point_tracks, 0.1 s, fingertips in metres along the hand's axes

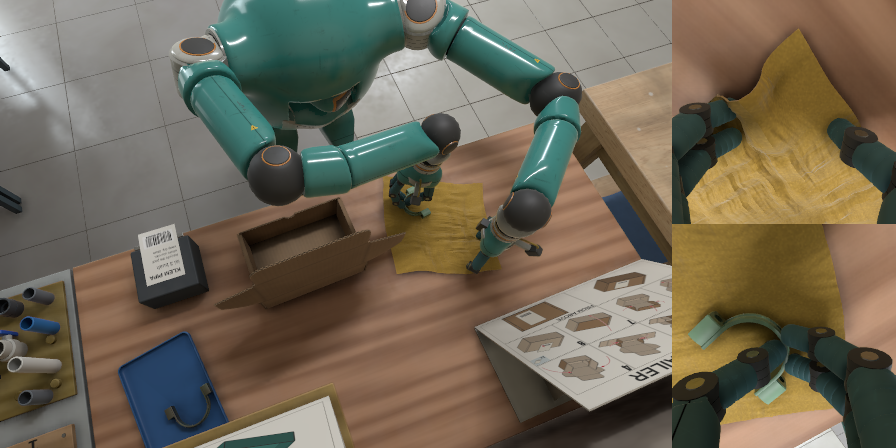R 159 -55 923, -10 45 89, -98 -20 -1, 0, tips 0 -7 145, 12 6 146, -12 7 146. L 314 60 890, -1 35 94, -51 80 -31, 60, tips 0 39 146, 12 -38 146, -12 -38 146. Base. Camera 1646, 1 -36 -93
0: (419.9, 169.6, 0.817)
1: (409.0, 200.1, 0.923)
2: (400.4, 198.3, 0.923)
3 thumb: (0.000, -0.007, 0.145)
4 index: (0.012, 0.006, 0.146)
5 middle: (-0.012, 0.007, 0.146)
10: (498.8, 232.3, 0.778)
11: (470.0, 265.4, 0.878)
12: (484.8, 235.5, 0.902)
13 thumb: (0.000, 0.039, 0.146)
14 index: (0.012, -0.038, 0.146)
15 middle: (-0.012, -0.038, 0.146)
base: (0.000, 0.000, 0.000)

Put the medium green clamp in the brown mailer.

0: (424.0, 171.5, 0.812)
1: (412.5, 201.9, 0.919)
2: (403.9, 200.1, 0.918)
3 thumb: (0.000, 0.008, 0.137)
4 index: (0.012, -0.007, 0.140)
5 middle: (-0.012, -0.002, 0.141)
10: (498.2, 234.1, 0.789)
11: (469.1, 267.6, 0.888)
12: (484.3, 236.6, 0.915)
13 thumb: (0.000, 0.041, 0.146)
14 index: (0.012, -0.039, 0.148)
15 middle: (-0.012, -0.042, 0.148)
